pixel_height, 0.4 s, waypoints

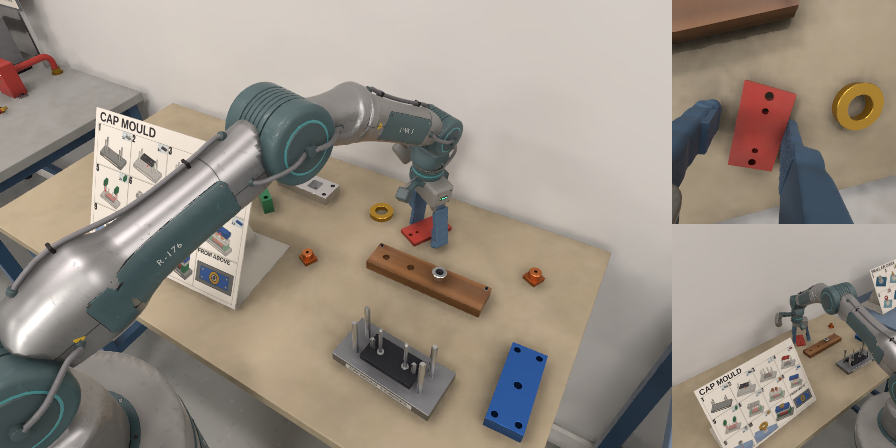R 138 744 781, -5 99 9, -46 -11 88, 68. Base. Camera 758, -4 69 72, 100 6 0

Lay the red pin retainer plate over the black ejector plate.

R417220013500500499460 B500500500
